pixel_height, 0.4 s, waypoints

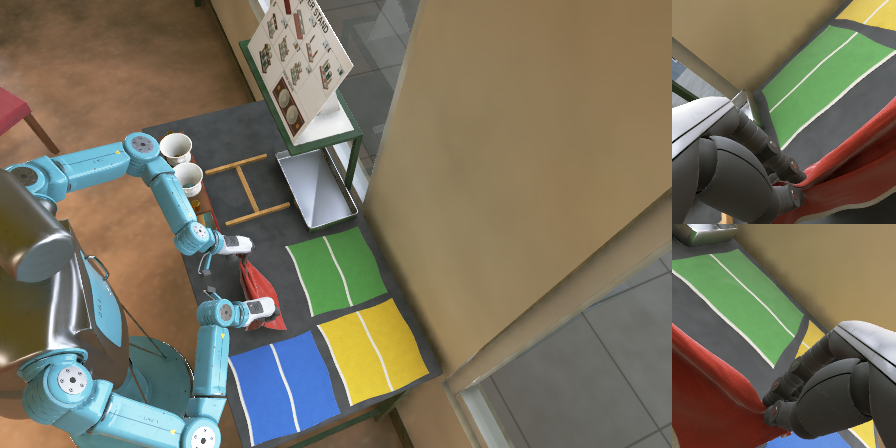R -54 1399 501, 9 100 4, 92 -10 39, 0, tips 13 42 124, 21 51 125, 4 54 124. L -127 1401 674, 9 100 4, -91 9 -39, 0, tips 12 -38 123, 22 -47 125, 4 -53 123. Base. Camera 1500, 9 86 50, 99 -10 0

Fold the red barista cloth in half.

R265312127504500490500t506531484i498479490m501493496 L243254125504500491500t506477490i497517492m501503498
